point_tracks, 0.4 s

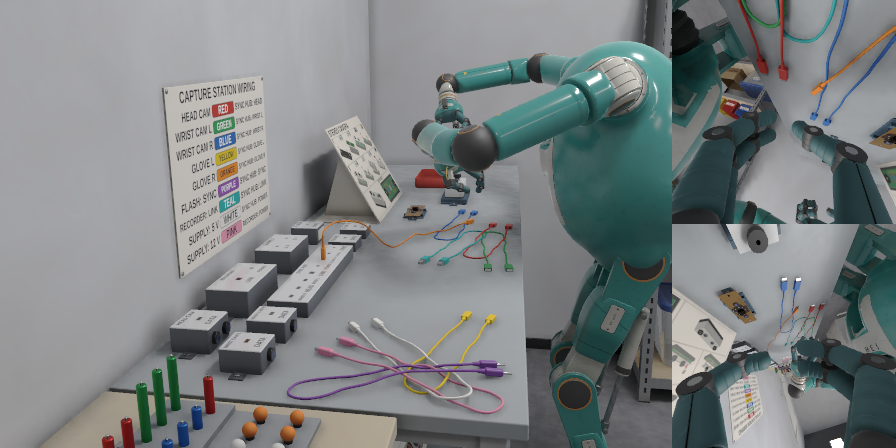R 346 -254 2141, -5 83 -56, 91 -20 -37, 25, tips 0 -22 129, 12 20 130, -12 21 130. L 358 -98 1866, 59 52 62, -80 27 54, 16, tips 0 17 146, 12 -16 147, -12 -16 147. Base. Camera 1275, -3 -97 -24
0: (447.5, 109.9, 2.208)
1: (441.9, 140.9, 2.149)
2: (456.3, 137.3, 2.132)
3: (0.000, -0.022, 0.129)
4: (0.012, 0.020, 0.130)
5: (-0.012, 0.021, 0.130)
10: (448.4, 159.9, 1.792)
11: (464.5, 187.9, 1.876)
12: (476.8, 183.9, 1.856)
13: (0.000, 0.017, 0.146)
14: (0.012, -0.016, 0.147)
15: (-0.012, -0.016, 0.147)
base: (0.000, 0.000, 0.000)

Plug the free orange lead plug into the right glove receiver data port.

0: (447.6, 109.9, 2.208)
1: (441.9, 140.8, 2.149)
2: (456.4, 137.2, 2.132)
3: (0.000, -0.023, 0.129)
10: (448.3, 160.0, 1.791)
11: (464.4, 188.0, 1.876)
12: (476.8, 183.9, 1.856)
13: (0.000, 0.018, 0.146)
base: (0.003, -0.023, -0.001)
